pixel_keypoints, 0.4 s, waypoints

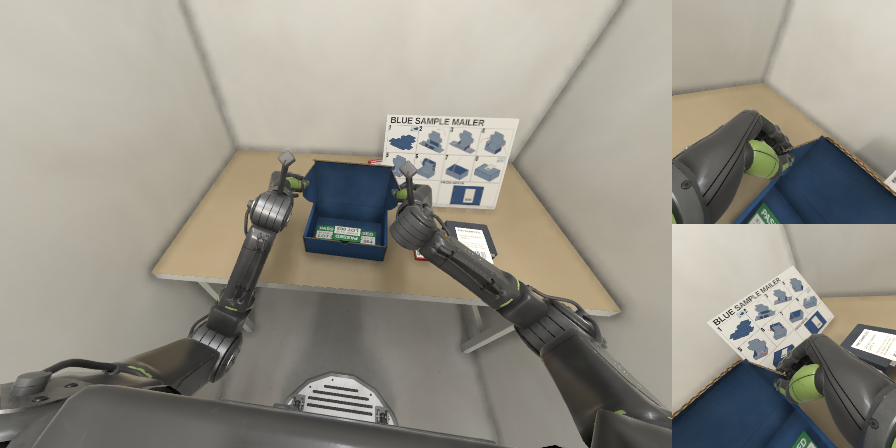R 169 -90 607, -33 -27 90, 92 -29 26, 0, tips 15 38 124, 22 51 125, 4 51 125, -12 50 121, -27 49 110. L -91 -118 627, 56 -17 81, 77 48 -42, 0, tips 16 -39 123, 21 -52 125, 3 -52 125, -13 -51 121, -27 -50 109. Base. Head 7 49. Camera 583, 0 -66 -75

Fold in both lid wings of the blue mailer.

R571472491547456501554454496t503515495i498490496m500496498r500499500l499501500 L449453477479446493470442493t501485494i500509496m501505497r501501500l500501500 B500500500
